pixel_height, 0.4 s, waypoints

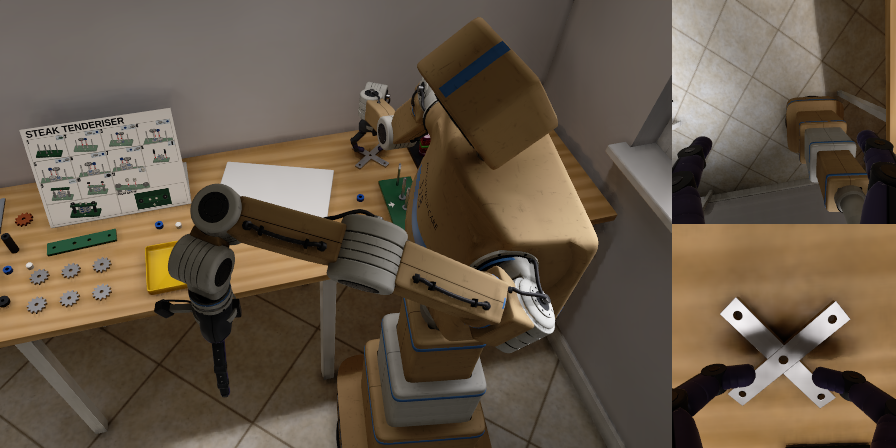R 136 1310 1399, 0 100 -1, 99 0 11, 45, tips 0 -31 130, 0 30 130. L -169 847 434, 0 100 0, -8 0 100, 126, tips 0 75 146, 0 -74 147. Base. Camera 1336, 1 77 64, 100 -1 0

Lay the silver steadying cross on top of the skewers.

R369156000501500500499t500500500i500500500 L226345489500500500500
